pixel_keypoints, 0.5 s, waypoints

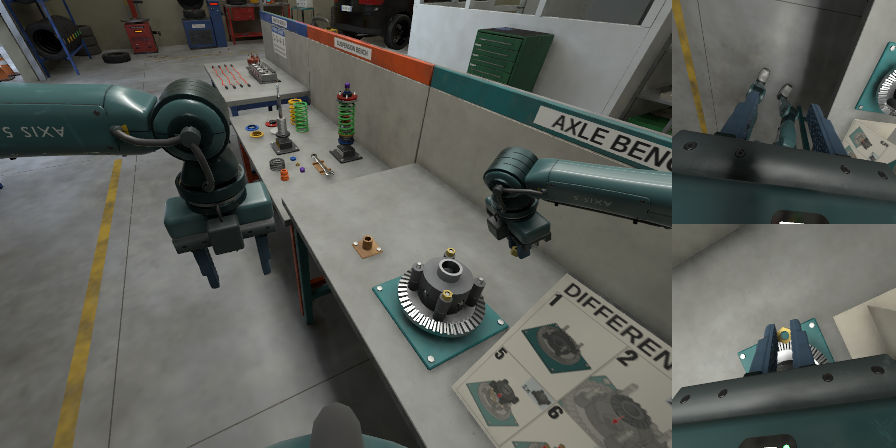R 367 48 593, 46 61 64, 21 63 -75, 16. L -132 64 407, 0 77 64, 93 -23 27, 58. Base. Camera 620, 0 -77 -64

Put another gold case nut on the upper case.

R637514527645561510650572530 L382461499 B500500500
